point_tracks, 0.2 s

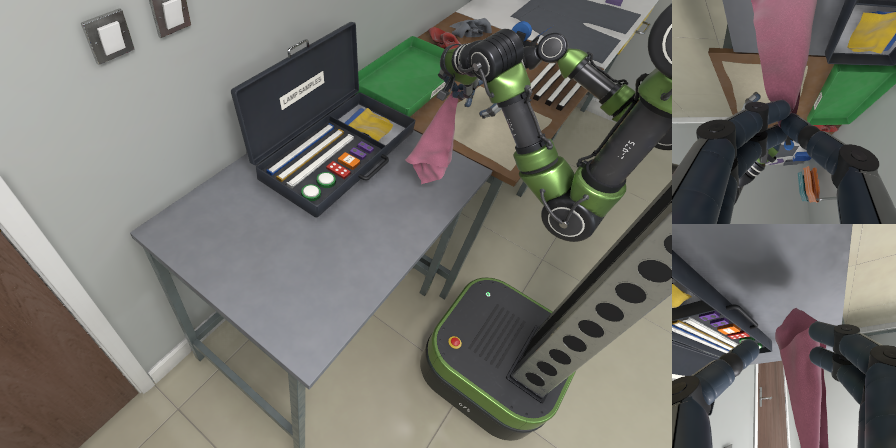R 407 -336 1270, -55 77 31, 62 63 -47, 41, tips 0 -29 146, 12 28 146, -12 28 147. L 291 -324 1057, 22 14 97, -78 -57 25, 0, tips 0 6 145, 12 -4 147, -12 -4 147. Base. Camera 1761, 5 -63 -77
0: (504.3, 69.5, 1.233)
1: (468.3, 101.0, 1.284)
2: (484.5, 111.6, 1.256)
3: (0.000, -0.029, 0.146)
4: (0.012, 0.028, 0.146)
5: (-0.012, 0.028, 0.147)
10: (459.1, 63.4, 0.941)
11: (452.8, 85.6, 1.059)
12: (459.9, 89.7, 1.054)
13: (0.000, 0.006, 0.145)
14: (0.012, -0.004, 0.147)
15: (-0.012, -0.004, 0.147)
base: (0.000, 0.000, 0.000)

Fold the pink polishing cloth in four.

0: (501.3, 71.1, 1.237)
1: (466.2, 103.1, 1.289)
2: (482.7, 113.5, 1.261)
3: (0.000, -0.029, 0.145)
4: (0.012, 0.028, 0.147)
5: (-0.012, 0.029, 0.147)
10: (454.0, 65.9, 0.945)
11: (451.6, 85.3, 1.062)
12: (458.5, 89.6, 1.057)
13: (0.000, -0.005, 0.140)
14: (0.012, 0.006, 0.143)
15: (-0.012, 0.007, 0.143)
